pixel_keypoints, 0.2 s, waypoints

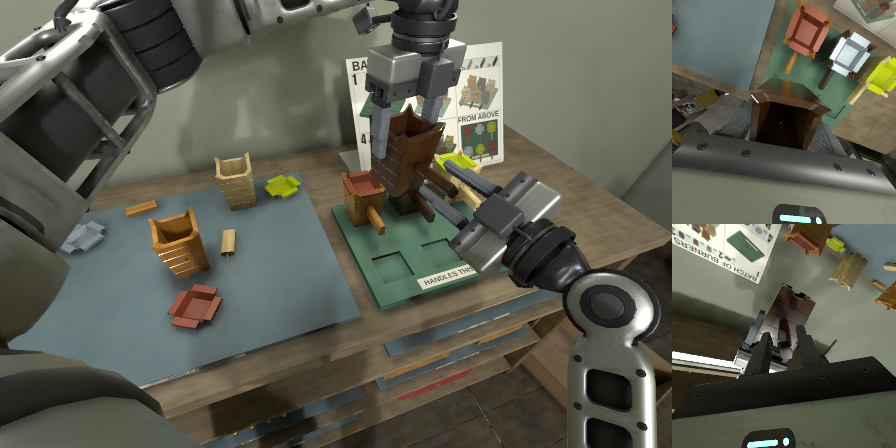R 137 -54 402, -51 -60 61, -66 73 17, 34. L 94 -118 438, -1 71 70, 87 -35 36, 71. Base. Head 26 45. Camera 1339, 0 -71 -71

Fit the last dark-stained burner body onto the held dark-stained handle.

R684524499618413499589460501 L581233499586364495542385504 B500500500
